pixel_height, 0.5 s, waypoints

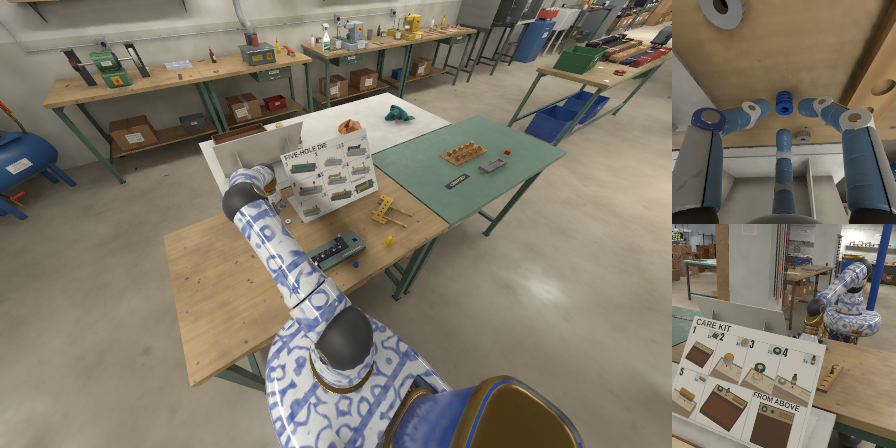R -285 723 713, -13 95 28, -99 -15 4, 33, tips 0 -24 146, 21 12 146, -21 12 147. Base. Camera 760, 0 76 65, 100 0 0

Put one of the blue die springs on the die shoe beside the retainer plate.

R273209017500500500501t500500500i500500500m500500500
